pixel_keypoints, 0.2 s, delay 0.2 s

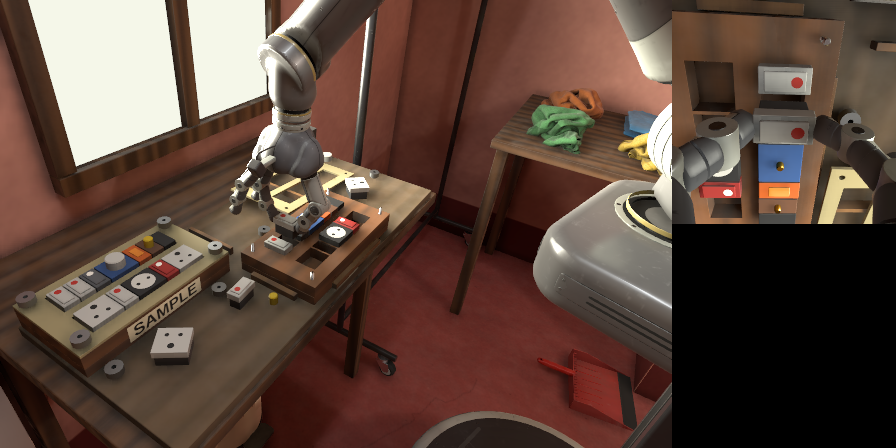R -87 -13 808, -10 81 58, -85 -37 38, 40, tips 0 -33 175, 30 94 176, 0 30 178, -30 95 176. Camera 566, 7 -82 -57

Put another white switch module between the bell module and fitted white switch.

R454402506461498509441485502t500517495i500500500m500474491r500500500
